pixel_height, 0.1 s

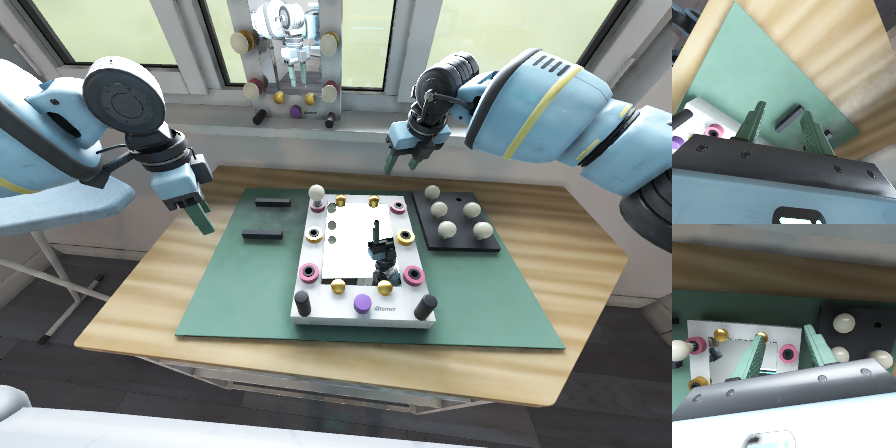R 158 308 473, -8 94 34, 97 -1 25, 55. L -248 303 294, 1 100 0, -47 0 88, 50. Base. Camera 457, 0 74 67, 100 0 0

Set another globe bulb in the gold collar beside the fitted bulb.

R417168135498506499500 L203216155 B500500500
